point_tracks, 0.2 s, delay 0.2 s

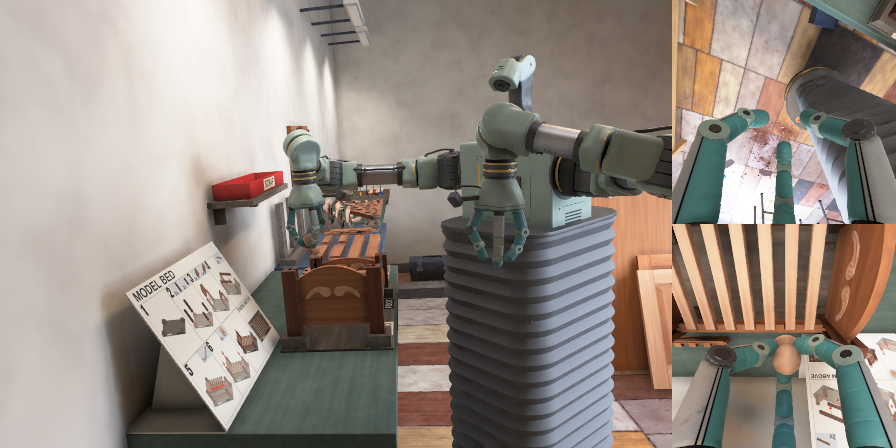R -66 45 1320, 8 98 18, -60 19 -78, 20, tips 0 -16 145, 17 10 146, -16 9 145. L 306 60 979, 3 98 21, -71 -12 70, 38, tips 0 28 147, 23 -13 147, -23 -13 146. Base. Camera 506, -8 -98 -17
0: (304.9, 194.0, 1.299)
1: (314.1, 238.7, 1.336)
2: (304.2, 242.0, 1.305)
3: (0.000, -0.016, 0.145)
4: (0.017, 0.010, 0.146)
5: (-0.016, 0.009, 0.145)
10: (497.8, 192.0, 0.953)
11: (482.0, 251.9, 0.999)
12: (510.3, 257.0, 0.958)
13: (0.000, 0.028, 0.147)
14: (0.023, -0.013, 0.147)
15: (-0.023, -0.013, 0.146)
base: (0.000, 0.000, 0.000)

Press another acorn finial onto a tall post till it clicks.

0: (284.1, 196.4, 1.207)
1: (292.3, 245.2, 1.237)
2: (285.3, 247.5, 1.218)
3: (0.000, 0.007, 0.132)
4: (-0.014, -0.008, 0.124)
5: (0.016, -0.005, 0.123)
10: (498.3, 192.4, 0.953)
11: (482.4, 252.4, 0.998)
12: (510.8, 257.5, 0.958)
